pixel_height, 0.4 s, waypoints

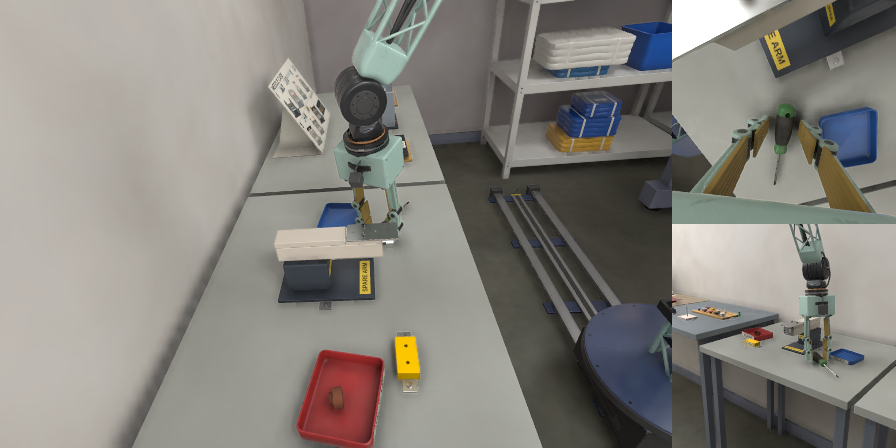R 47 543 721, 8 99 12, -83 0 55, 59. Camera 570, -7 58 81, 99 11 0

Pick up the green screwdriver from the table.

R379227027500500501460
